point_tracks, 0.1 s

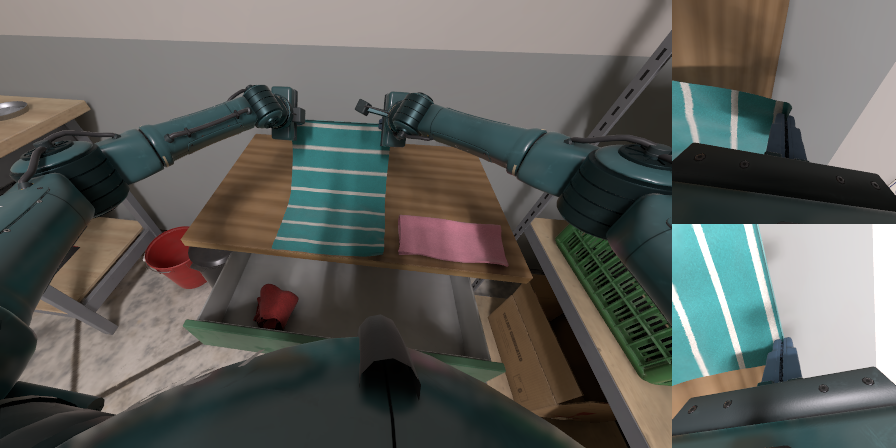R 124 -261 659, -9 -30 95, 5 -95 -30, 2. L -101 -281 679, 19 -28 94, 7 -95 -29, 2. Base. Camera 1294, 0 -68 -73
0: (397.3, 119.1, 0.546)
1: (382.0, 127.7, 0.663)
2: (382.9, 118.8, 0.656)
10: (279.6, 112.6, 0.566)
11: (297.6, 114.3, 0.676)
12: (297.4, 123.0, 0.682)
base: (0.000, 0.000, 0.000)

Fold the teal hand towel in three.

0: (399.5, 106.8, 0.527)
1: (383.8, 117.1, 0.644)
2: (384.7, 108.4, 0.638)
10: (277.6, 100.9, 0.547)
11: (296.1, 104.2, 0.657)
12: (296.0, 112.5, 0.663)
